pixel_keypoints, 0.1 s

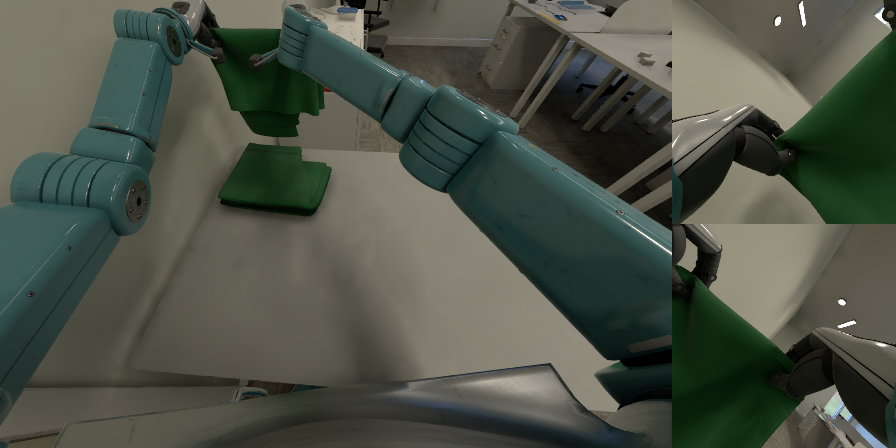R -89 -417 521, -7 -17 98, -7 -98 -18, 1, tips 19 42 123, 21 60 126, 3 56 125. L -289 -438 535, -2 -18 98, 2 98 18, 1, tips 18 -42 122, 22 -60 126, 3 -57 124. Base. Head -6 54. Camera 522, 0 -58 -81

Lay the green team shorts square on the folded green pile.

R456174506462237503462227505t502533481i498471486m501486493 L347169506381232503380222505t502469482i497529486m501512494 B500500500
